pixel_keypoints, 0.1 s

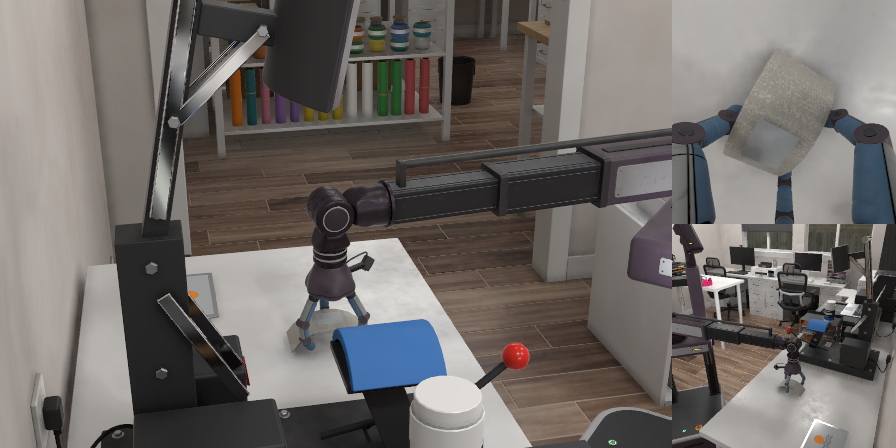R -10 200 1712, 0 90 43, 19 43 -88, 83, tips 0 -56 146, 40 24 146, -40 24 146. Camera 872, -1 -92 -39

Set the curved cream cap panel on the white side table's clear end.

R493578501488641502499688499t500501500i501500500m499499500
